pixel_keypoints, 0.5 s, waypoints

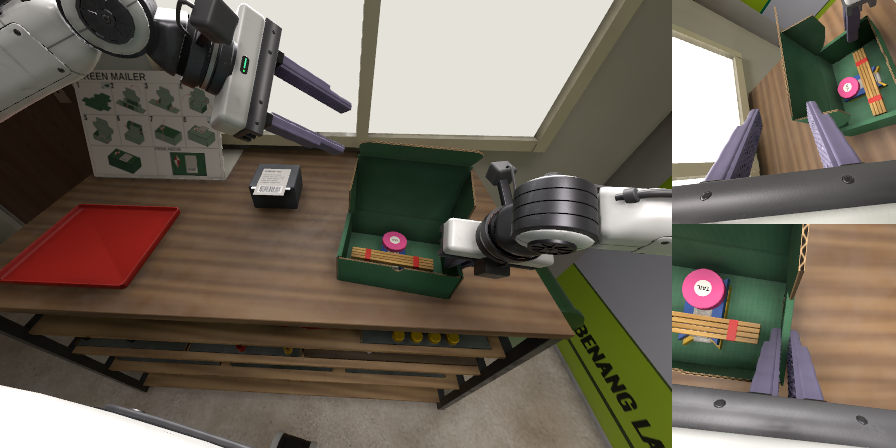R 231 73 485, 9 32 94, 98 14 -14, 9. L 2 -148 382, 76 15 64, -17 99 -4, 55. Base. Camera 461, 0 -71 -71

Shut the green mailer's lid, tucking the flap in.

R646534501611554500623556502 L481208588530336485536298586 B500500500
